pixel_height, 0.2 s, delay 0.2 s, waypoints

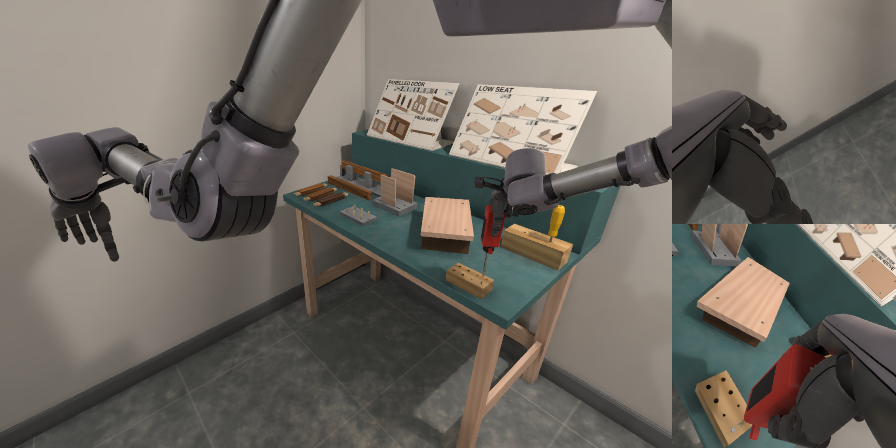R 393 444 787, -9 100 3, 37 1 93, 36, tips 8 20 124, 23 69 125, 5 73 125, -12 43 56, -28 40 51. L -475 334 579, 0 100 0, 70 0 -72, 96, tips 15 12 123, 26 -105 124, 5 -106 125, -16 -106 122, -40 -102 103. Base. Camera 669, -2 47 88, 100 4 0

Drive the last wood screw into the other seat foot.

R491228218500500500485t505533490i499485495m500483494r500499500l500500500 L105244335 B500500500
